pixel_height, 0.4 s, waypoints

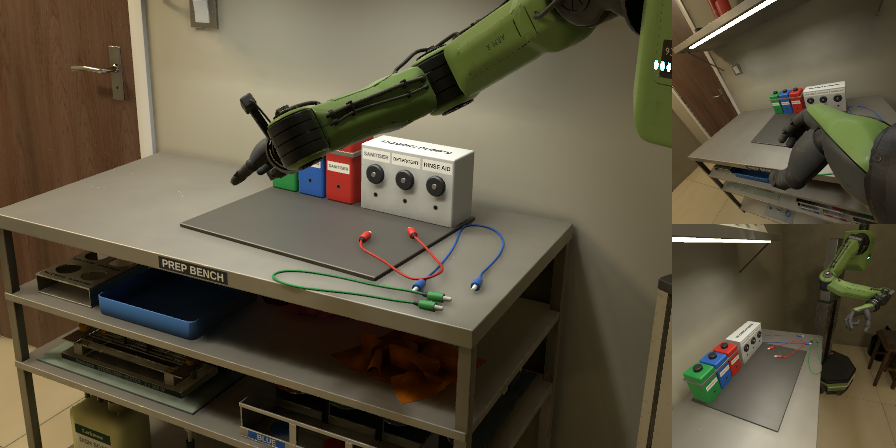R -138 401 1317, -66 62 43, 49 -9 87, 46, tips 15 16 124, 24 77 125, 7 77 125, -10 40 66. Base. Camera 654, 0 35 94, 100 0 0

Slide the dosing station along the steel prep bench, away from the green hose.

R248171253500500500501t500499500r500500500 B594493409
